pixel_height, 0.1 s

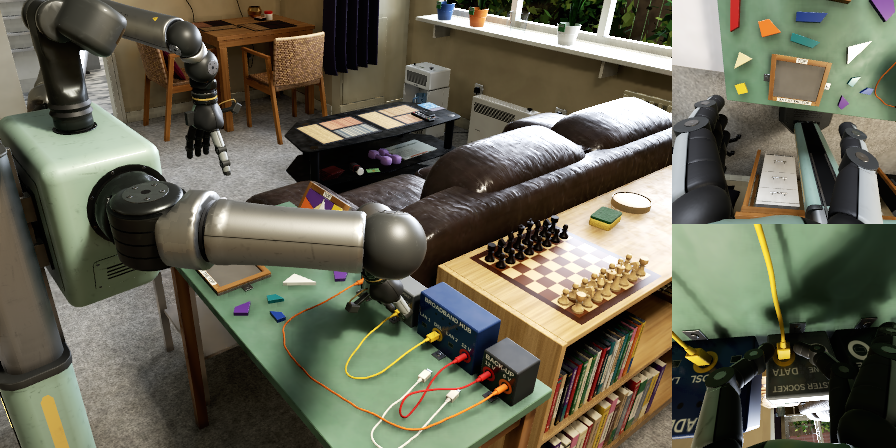R 141 806 1043, 34 89 31, -61 -4 79, 21, tips 0 -20 145, 23 100 131, 0 19 147, -23 100 132. L -308 558 1328, 0 100 0, 63 0 -78, 126, tips 0 76 145, 23 -74 147, 0 -74 147, -23 -74 147. Base. Camera 857, 0 49 87, 100 0 0

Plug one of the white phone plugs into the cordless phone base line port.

R393308058500500500501t500499500i500501498m500500500r500503497 L210159300 B500500500
